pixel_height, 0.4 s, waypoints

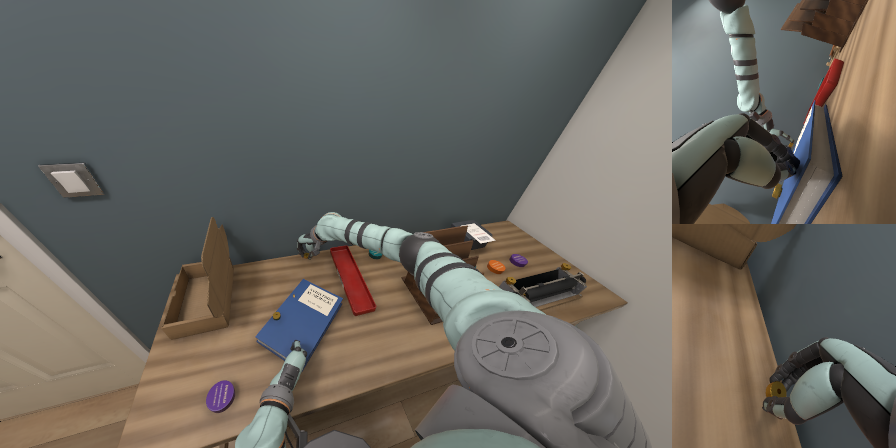R -79 599 584, 1 100 1, -82 0 58, 14, tips 13 24 104, 20 50 105, 5 51 105. L -72 605 251, -14 72 68, -40 59 -70, 0, tips 10 -39 103, 18 -41 105, 3 -42 106. Base. Camera 645, 3 61 79, 100 -5 0

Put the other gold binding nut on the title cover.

R302259063499467501486t502520493i498489496m499490496 L294351036499500500500t503498500i499506498m501505497 B500500500
